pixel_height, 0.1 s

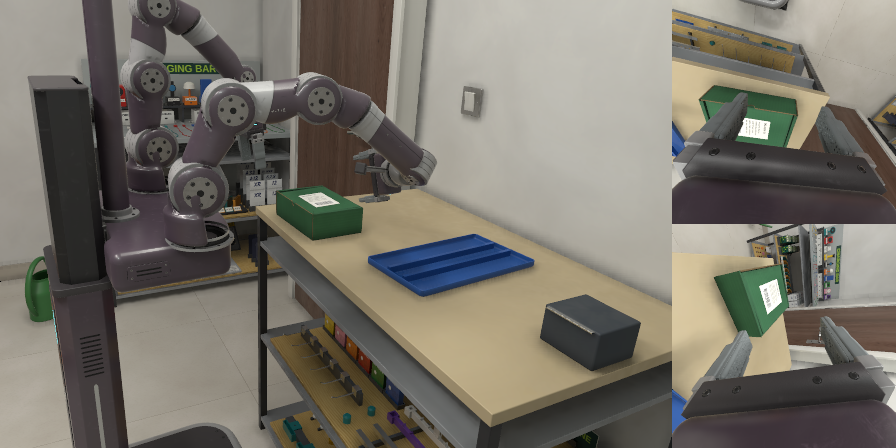R 83 351 1318, -47 35 81, -18 -94 30, 94. L -213 356 1485, 12 99 8, -50 0 86, 94. Base. Camera 544, 1 34 94, 100 -4 0

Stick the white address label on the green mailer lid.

done
